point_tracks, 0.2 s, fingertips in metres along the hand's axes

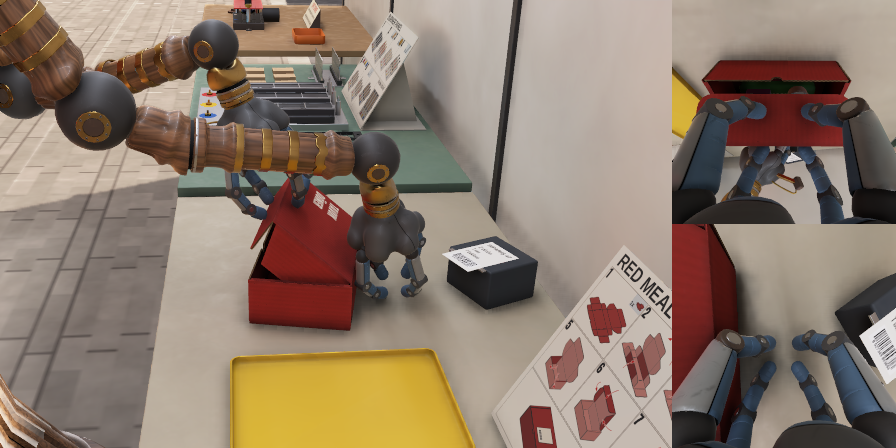R 104 100 1429, 16 71 68, 66 43 -61, 40, tips 0 -30 179, 30 0 179, 0 30 179, -30 -1 178. L -97 -48 1402, 37 86 35, -59 -7 80, 74, tips 0 47 179, 47 0 179, 0 -47 179, -47 0 179. Base. Camera 705, 3 -91 -41
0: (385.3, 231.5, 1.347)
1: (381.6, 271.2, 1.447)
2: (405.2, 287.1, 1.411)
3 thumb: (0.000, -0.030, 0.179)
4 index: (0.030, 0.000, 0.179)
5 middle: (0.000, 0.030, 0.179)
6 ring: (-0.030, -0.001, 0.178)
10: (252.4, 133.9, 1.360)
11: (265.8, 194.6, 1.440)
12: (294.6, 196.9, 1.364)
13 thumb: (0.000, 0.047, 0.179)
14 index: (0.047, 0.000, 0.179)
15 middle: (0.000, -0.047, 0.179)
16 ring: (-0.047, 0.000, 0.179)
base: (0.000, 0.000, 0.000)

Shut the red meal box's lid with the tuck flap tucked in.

0: (385.2, 231.6, 1.347)
1: (381.5, 271.2, 1.447)
2: (405.3, 287.2, 1.411)
4 index: (0.029, 0.000, 0.179)
6 ring: (-0.030, -0.001, 0.179)
10: (244.8, 141.7, 1.368)
11: (272.5, 200.3, 1.428)
12: (288.2, 199.3, 1.382)
13 thumb: (0.000, 0.029, 0.172)
14 index: (0.020, 0.000, 0.169)
15 middle: (0.000, -0.020, 0.168)
16 ring: (-0.020, 0.000, 0.168)
